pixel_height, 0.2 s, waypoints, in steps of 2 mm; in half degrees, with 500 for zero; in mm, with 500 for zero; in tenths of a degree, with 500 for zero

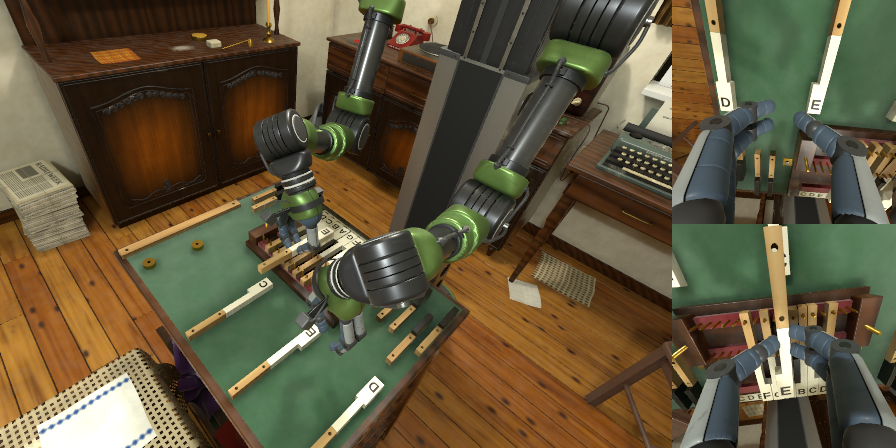R -23 528 520, -4 100 5, -70 -6 71, 6, tips 0 -12 144, 12 12 146, -12 12 146. L 51 531 321, 1 100 -2, -71 2 70, 21, tips 0 19 146, 12 -18 147, -12 -18 146. Base. Camera 1397, 7 66 75, 99 -11 0

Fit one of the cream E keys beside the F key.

R322246434501500501494t500526485i500478489m500477488 L340370433501500501501i500499500m500500500 B500500500
